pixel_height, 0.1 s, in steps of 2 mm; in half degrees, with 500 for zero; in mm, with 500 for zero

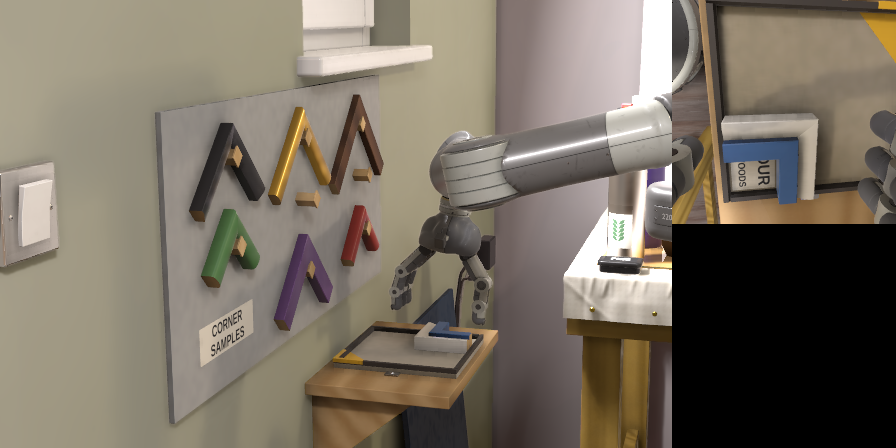R 187 528 2000, -15 99 0, -92 -14 37, 130, tips 0 -77 176, 30 75 178, 0 76 178, -30 76 178. Camera 1517, 0 18 98, 100 2 0

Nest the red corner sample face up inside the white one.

R436295503498507517503t500498500i500502500m500500500r500501500
